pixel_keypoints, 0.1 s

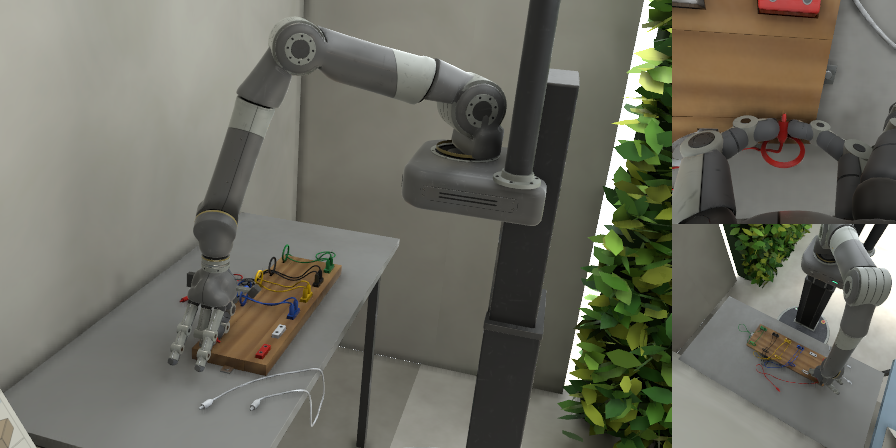R -269 258 1544, -7 94 32, -30 29 -91, 8, tips 0 -18 157, 30 124 157, 0 14 160, -30 125 157. Base. Camera 851, 6 -93 -37

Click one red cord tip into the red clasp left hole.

R379600500380670497376677502t500507496i500493506m500487492r500491508 B500500500
